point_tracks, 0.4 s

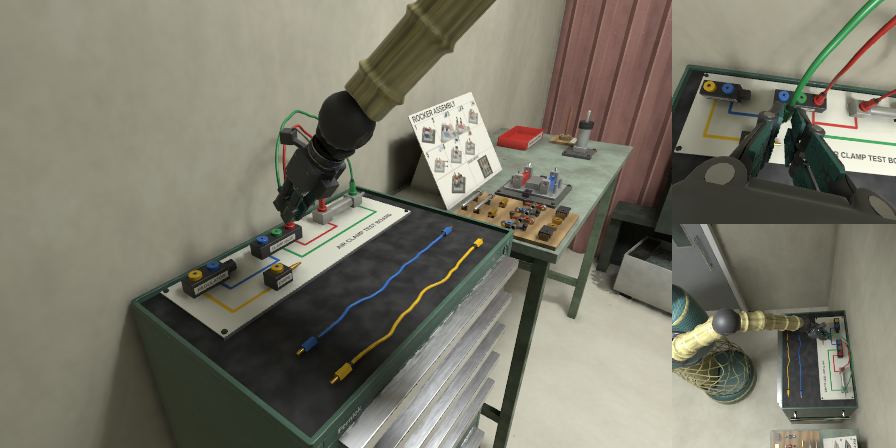R -87 -33 801, -45 53 72, 73 -24 64, 13. Base. Camera 486, -3 -88 -47
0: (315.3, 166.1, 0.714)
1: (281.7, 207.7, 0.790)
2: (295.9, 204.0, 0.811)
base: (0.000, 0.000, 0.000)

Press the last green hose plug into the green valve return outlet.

0: (316.3, 173.2, 0.748)
1: (281.8, 203.3, 0.831)
2: (289.3, 200.1, 0.844)
